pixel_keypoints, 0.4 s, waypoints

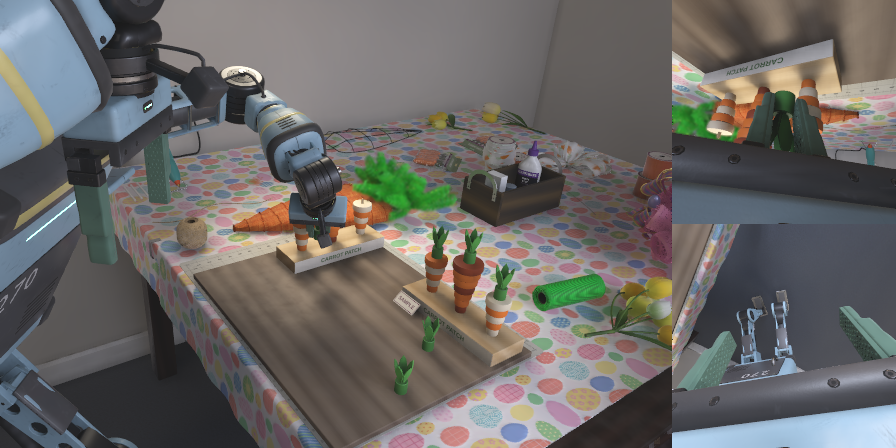R -186 -6 536, -5 89 46, -12 45 -88, 110. L -37 17 1232, -2 45 89, -100 -7 2, 20. Base. Camera 704, 5 -89 -46

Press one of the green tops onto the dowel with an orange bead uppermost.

R283296500 L445437489451481491464485485 B500500500
